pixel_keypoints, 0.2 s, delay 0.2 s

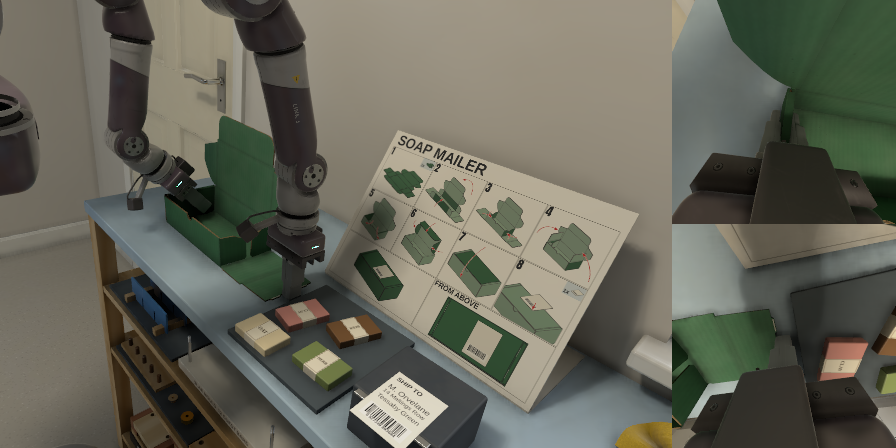R -77 114 824, -10 89 44, 68 38 -62, 0. L -302 -46 1061, 41 50 76, 67 40 -62, 13. Base. Camera 479, 11 -89 -43

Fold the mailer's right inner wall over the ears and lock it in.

R460487493451575496459585492 L329427502368473507364468499 B500500500
